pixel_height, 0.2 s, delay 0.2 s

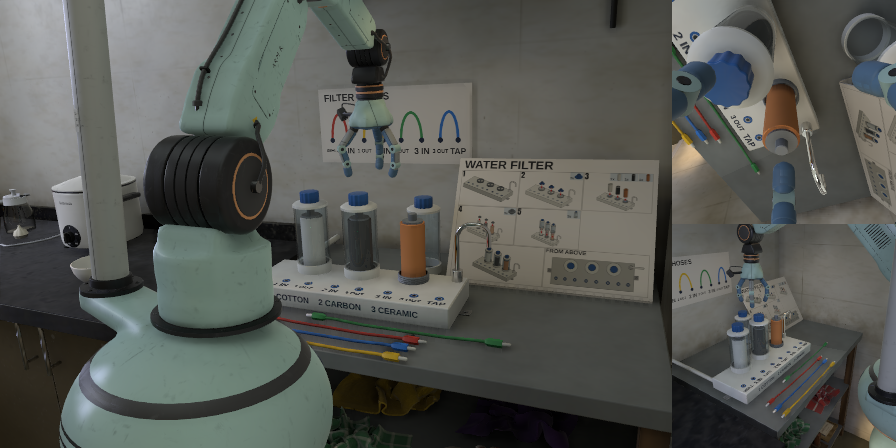R 68 217 1226, 0 100 2, 98 -1 21, 94, tips 0 -55 146, 48 28 147, -48 28 147. Base. Camera 495, -2 27 96, 100 6 0

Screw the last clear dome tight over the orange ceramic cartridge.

R392165275499418498501t500500500i500500500m500501500 B500500500
